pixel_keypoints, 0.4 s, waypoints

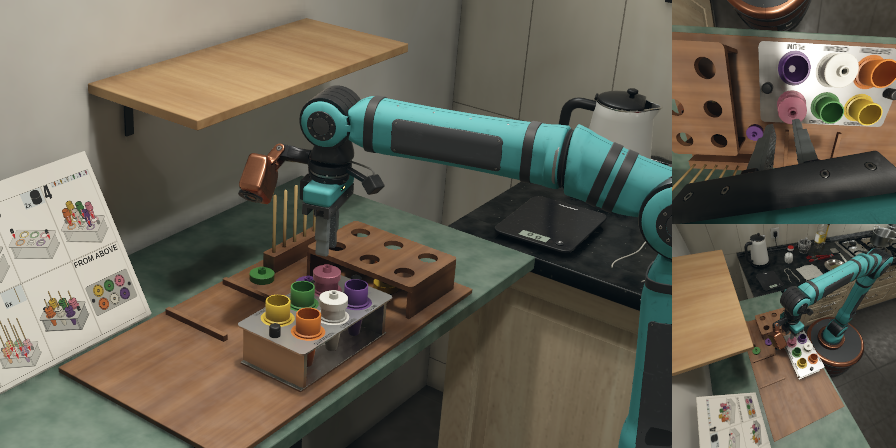R -16 33 1850, -5 90 44, -37 40 -84, 24. Camera 1885, 4 -90 -43

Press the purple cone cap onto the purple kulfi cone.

R483441545478526545480545542
